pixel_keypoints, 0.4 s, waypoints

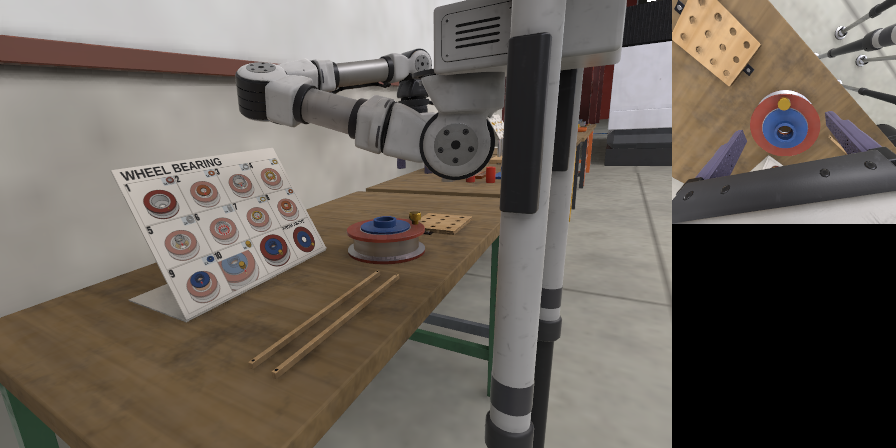R 188 -139 943, 7 96 26, 37 22 -90, 110. Base. Camera 324, -7 -96 -25

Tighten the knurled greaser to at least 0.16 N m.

done
